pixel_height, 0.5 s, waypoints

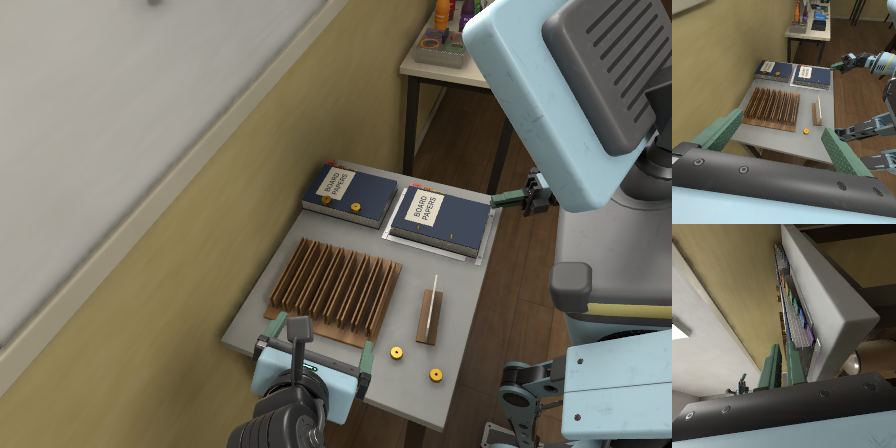R 342 854 803, -99 6 -12, 4 99 11, 9. L -52 567 299, 14 54 83, 94 20 -29, 110. Base. Camera 900, -5 75 66, 100 6 0

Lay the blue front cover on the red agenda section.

R498199050500500500501 L322336333 B500500500
